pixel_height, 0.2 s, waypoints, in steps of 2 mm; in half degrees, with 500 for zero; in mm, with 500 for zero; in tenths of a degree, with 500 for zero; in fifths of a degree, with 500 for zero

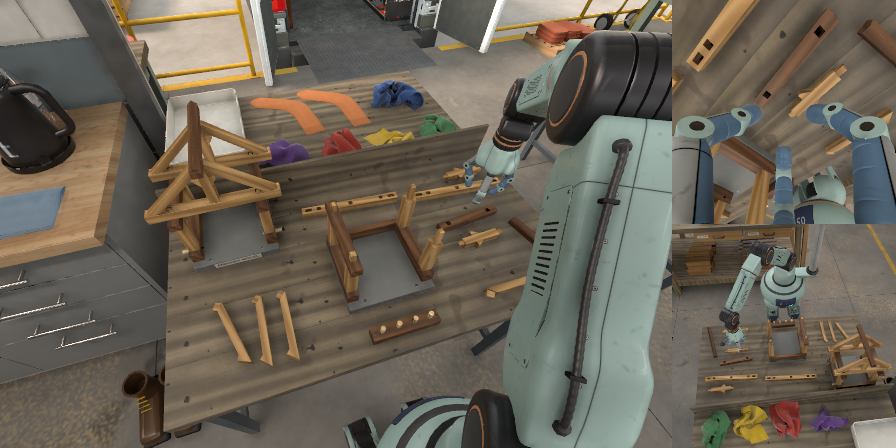R 373 583 553, -2 100 -1, 53 0 -85, 52, tips 0 -34 147, 29 17 147, -29 17 146. Base. Head -17 53. Camera 1526, 0 80 61, 100 0 0

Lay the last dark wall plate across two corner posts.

R478199446501515498499t500500500i500500500m500500500 B500500500 E500500
